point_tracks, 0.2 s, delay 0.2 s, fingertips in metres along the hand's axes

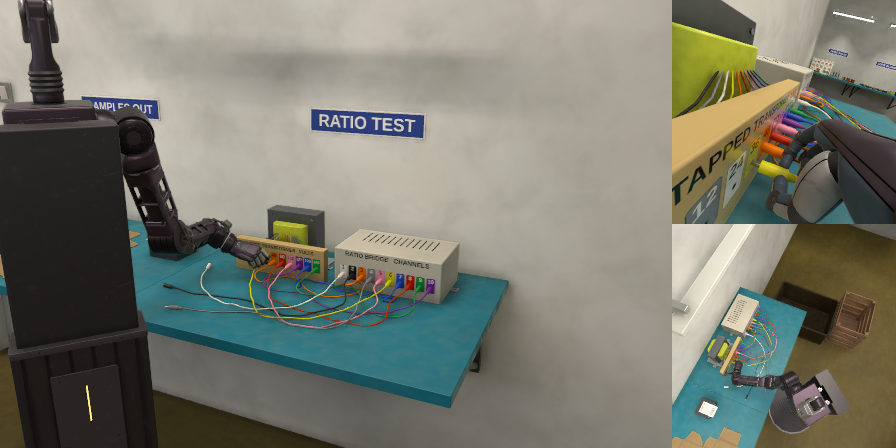R -233 131 1891, 38 72 58, 88 -9 -47, 1, tips 15 30 90, 17 49 92, 6 38 54, -8 35 48, -18 35 44. Base. Camera 724, 0 -95 -30
0: (242.8, 237.6, 1.821)
1: (258.0, 264.7, 1.896)
2: (263.5, 264.3, 1.886)
3 thumb: (0.015, 0.030, 0.090)
4 index: (0.017, 0.049, 0.092)
5 middle: (0.006, 0.038, 0.054)
6 ring: (-0.008, 0.035, 0.048)
7 little: (-0.018, 0.035, 0.044)
base: (0.000, 0.000, 0.000)

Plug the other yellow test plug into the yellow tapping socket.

0: (243.3, 236.8, 1.826)
1: (258.5, 263.8, 1.900)
2: (263.8, 263.4, 1.891)
3 thumb: (0.018, 0.046, 0.080)
4 index: (0.019, 0.032, 0.079)
5 middle: (0.006, 0.038, 0.053)
6 ring: (-0.008, 0.036, 0.047)
7 little: (-0.018, 0.035, 0.043)
